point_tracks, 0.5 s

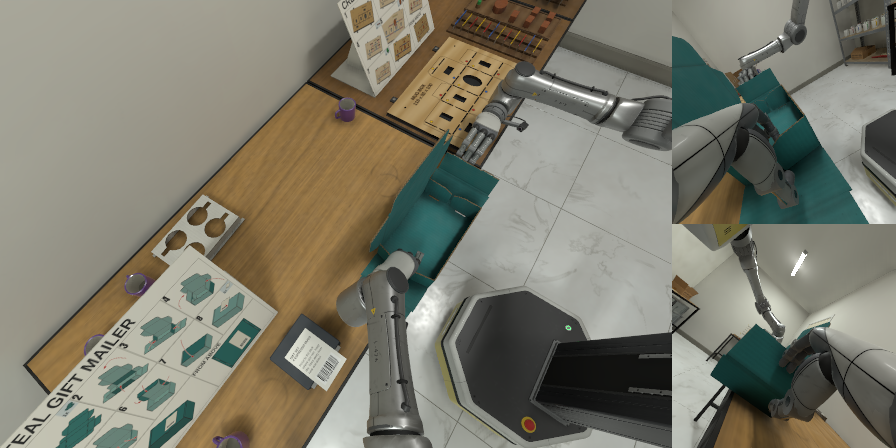R 359 -167 861, -48 81 34, -37 17 -92, 52, tips 13 17 134, 24 86 135, 6 85 135, -11 85 131. L 181 131 791, 29 29 91, -57 82 -8, 29, tips 15 -19 122, 16 -82 123, 7 -47 80, -10 -43 71. Base. Camera 1548, -4 -41 -91
0: (494.1, 122.3, 0.820)
1: (465.2, 162.4, 0.894)
2: (465.6, 162.1, 0.827)
3: (0.013, 0.017, 0.134)
4: (0.024, 0.086, 0.135)
5: (0.006, 0.085, 0.135)
6: (-0.011, 0.085, 0.131)
10: (402.1, 267.1, 0.682)
11: (401.2, 283.0, 0.789)
12: (412.0, 266.8, 0.793)
13: (0.015, -0.019, 0.122)
14: (0.016, -0.082, 0.123)
15: (0.007, -0.047, 0.080)
16: (-0.010, -0.043, 0.071)
base: (0.000, 0.000, 0.000)

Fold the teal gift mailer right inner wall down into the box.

0: (486.0, 133.0, 0.791)
1: (457.4, 172.8, 0.869)
2: (456.1, 174.6, 0.805)
4: (0.025, 0.085, 0.135)
10: (401.4, 267.5, 0.688)
11: (401.2, 284.0, 0.794)
12: (411.9, 267.7, 0.798)
14: (0.016, -0.083, 0.123)
15: (0.007, -0.048, 0.082)
16: (-0.011, -0.043, 0.073)
